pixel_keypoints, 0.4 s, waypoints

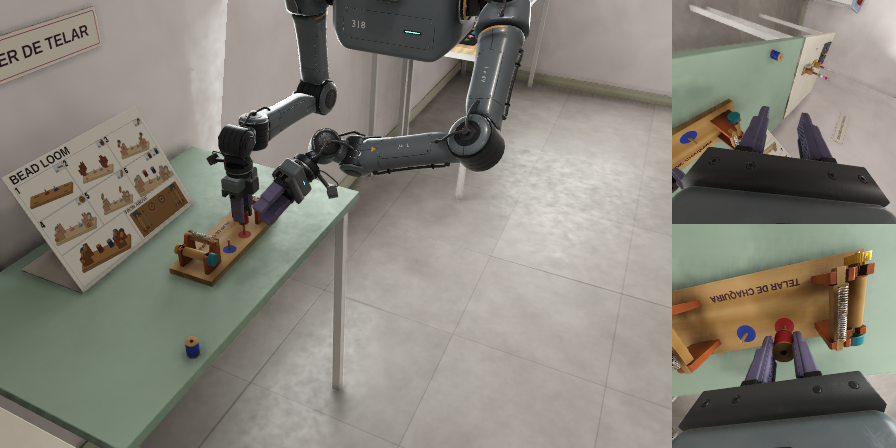R -239 -26 1565, -2 82 57, 42 -52 75, 26. L -158 -25 1340, -64 73 -25, -20 -47 -86, 41. Base. Camera 952, 1 -82 -57

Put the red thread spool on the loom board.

R403424501405488508408482495 L463424500 B500500500
